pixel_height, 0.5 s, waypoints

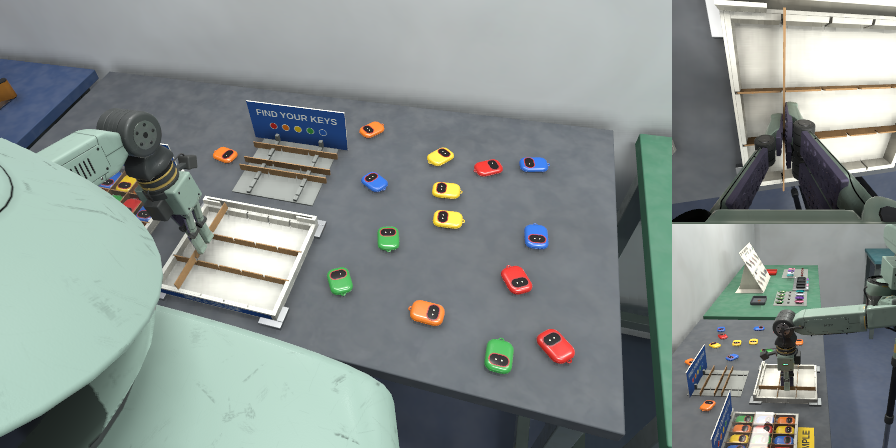R -313 695 585, 15 99 -5, 94 -16 -31, 1. Base. Camera 736, -7 75 65, 100 9 0

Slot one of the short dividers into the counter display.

R197239039500500500499 B500500500
